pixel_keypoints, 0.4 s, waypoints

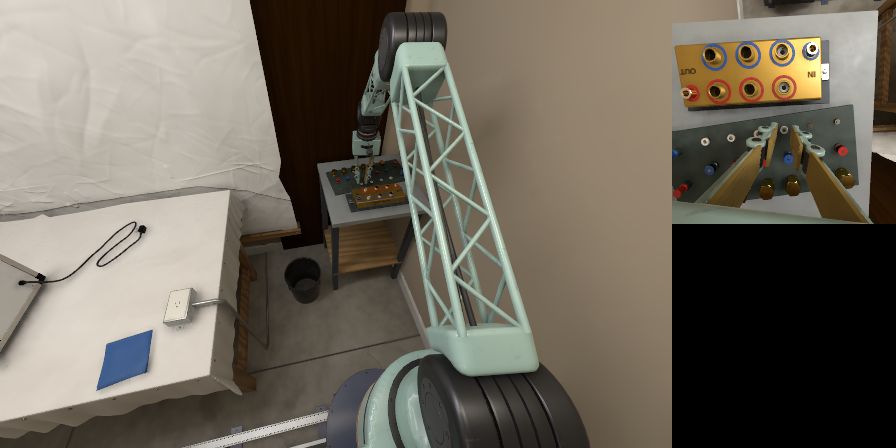R 134 -233 1245, 0 64 77, -100 0 0, 27. Camera 859, 0 -64 -77

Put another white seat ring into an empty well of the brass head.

R527405511528435510522434510
